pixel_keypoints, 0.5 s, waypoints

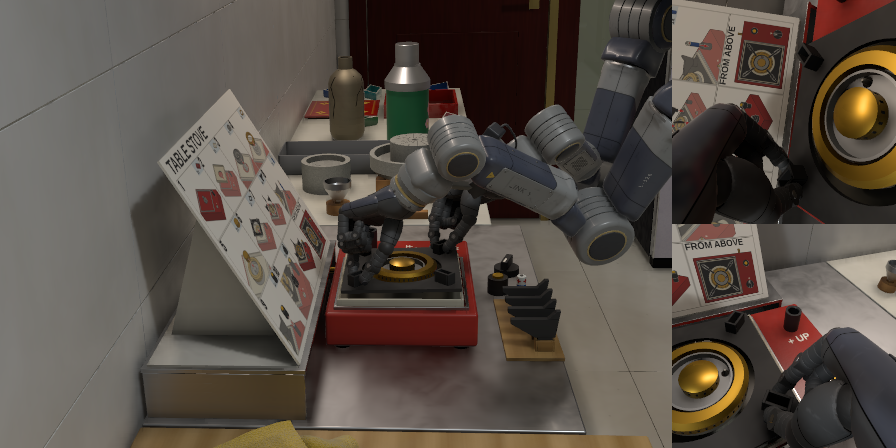R 167 29 1399, -35 94 1, -65 -25 72, 2, tips 17 34 124, 18 58 126, 7 45 63, -10 43 56, -22 42 51. L 34 70 1291, -30 95 6, 65 25 -72, 2, tips 15 -35 124, 16 -58 125, 7 -45 63, -10 -42 56, -22 -41 51. Base. Camera 605, -3 -94 -34

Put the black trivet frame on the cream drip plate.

R633418501609527503601523501t503523491i502475488m500499500r500499500l501499500 L548452502525571505517566502t503476490i505525488m500500501r500500500l501500500 B500500500
